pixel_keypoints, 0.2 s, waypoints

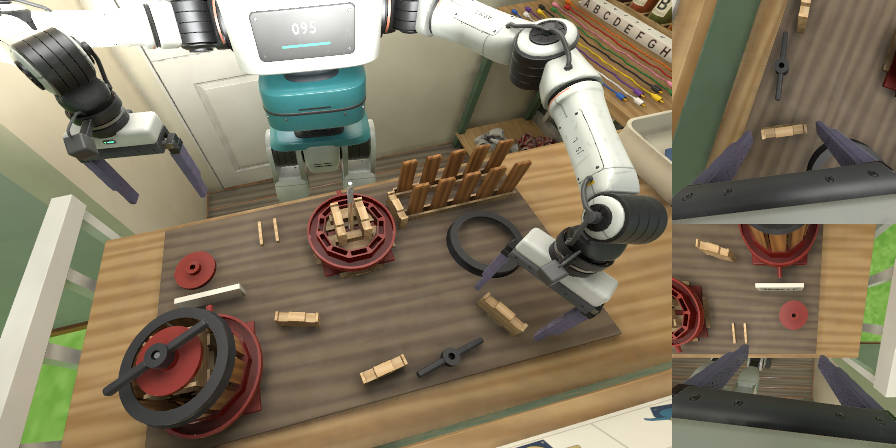R -334 -62 590, 5 54 84, -100 10 0, 128. L 333 159 572, -9 64 76, -64 -62 44, 116. Base. Camera 664, -5 -54 -84

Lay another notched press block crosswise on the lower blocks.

R292383500 L705583535638591528700669530 B500500500
